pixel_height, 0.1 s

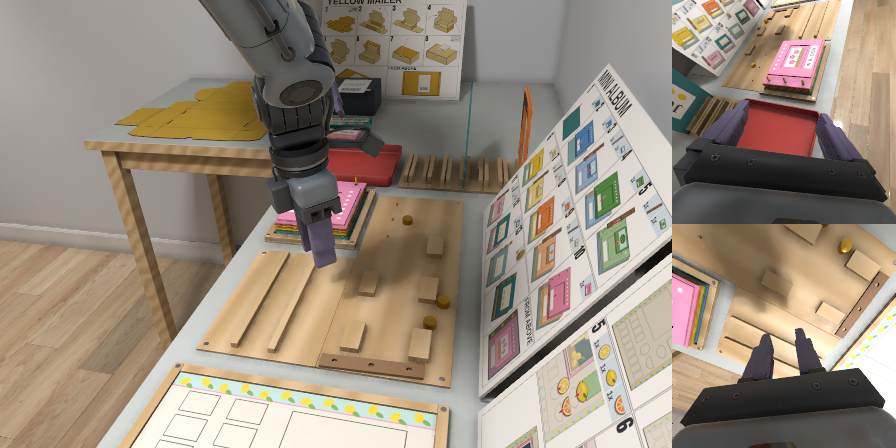R -43 373 560, 8 100 5, 40 1 -92, 32. L -60 357 1003, 23 55 -80, -91 40 2, 94. Base. Camera 463, -3 52 86, 100 5 0

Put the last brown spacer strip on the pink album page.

R329264090500518503500 L315120107500500500500 B500500500
